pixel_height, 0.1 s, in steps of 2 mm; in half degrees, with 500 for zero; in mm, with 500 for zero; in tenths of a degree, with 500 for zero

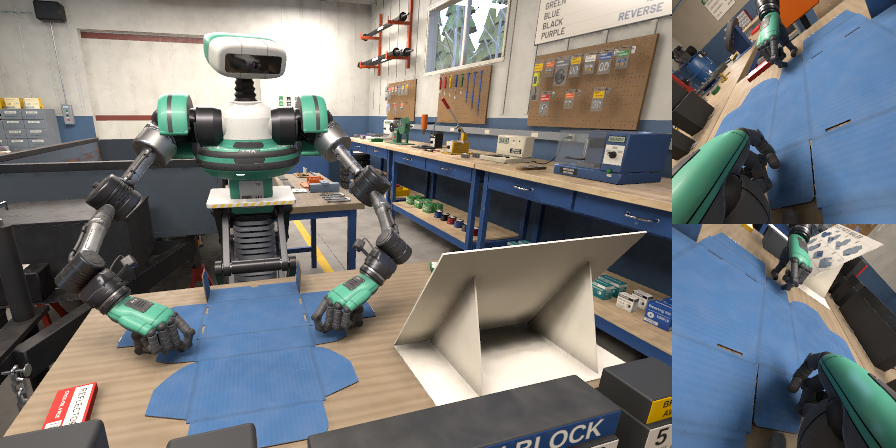R -328 451 616, 15 99 -1, 98 -15 -9, 29, tips 16 16 107, 16 77 108, 6 44 74, -10 40 66, -21 39 59. L 2 450 691, -14 99 -8, 84 16 51, 29, tips 16 -16 107, 16 -77 108, 6 -43 74, -10 -40 66, -21 -39 59. Base. Camera 1252, 0 29 96, 100 0 0

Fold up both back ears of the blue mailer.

R171354399500500500499t500500500i500500500m500500500r500500500l500500500 L333333399500500500501t500500500i500500500m500500500r500500500l500500500 B500500500
